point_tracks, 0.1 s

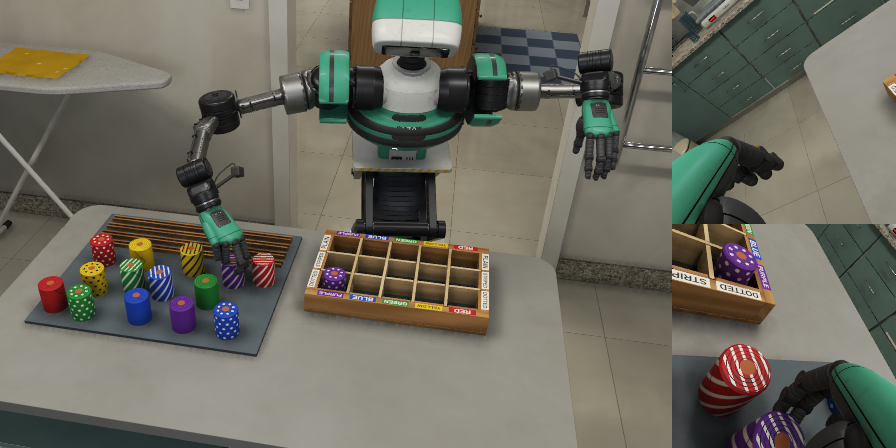R -238 87 1647, -2 83 56, 65 43 -62, 49, tips 15 14 124, 24 78 126, 6 77 126, -10 40 66, -22 39 59. L 558 -142 1621, -2 83 55, 0 -55 83, 96, tips 15 12 123, 21 -106 124, 4 -106 125, -13 -107 122, -28 -104 102. Base. Camera 1057, 2 -83 -55
0: (227.9, 217.3, 1.579)
1: (222.8, 254.0, 1.668)
2: (239.9, 268.1, 1.625)
3: (0.015, 0.014, 0.124)
4: (0.024, 0.078, 0.126)
5: (0.006, 0.077, 0.126)
6: (-0.010, 0.040, 0.066)
7: (-0.022, 0.039, 0.059)
10: (594.5, 111.3, 1.555)
11: (575.5, 148.2, 1.669)
12: (590.3, 172.9, 1.573)
13: (0.015, 0.012, 0.123)
14: (0.021, -0.106, 0.124)
15: (0.004, -0.106, 0.125)
16: (-0.013, -0.107, 0.122)
17: (-0.028, -0.104, 0.102)
base: (0.000, 0.000, 0.000)

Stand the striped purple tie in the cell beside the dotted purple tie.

0: (227.9, 217.2, 1.579)
1: (224.7, 255.5, 1.663)
2: (237.9, 266.4, 1.630)
3: (0.015, 0.018, 0.125)
4: (0.023, 0.075, 0.126)
5: (0.006, 0.074, 0.126)
6: (-0.010, 0.040, 0.065)
10: (594.5, 111.4, 1.554)
11: (575.6, 148.4, 1.669)
12: (590.3, 173.1, 1.572)
